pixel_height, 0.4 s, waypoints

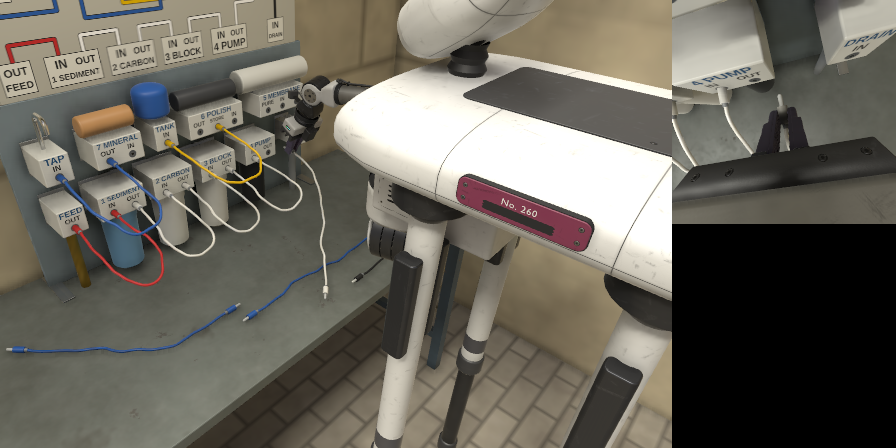R -111 631 1353, -34 89 31, 68 0 73, 12. Base. Camera 855, 2 55 83, 100 -3 0

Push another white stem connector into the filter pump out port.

R279151216500500500488 B500500500
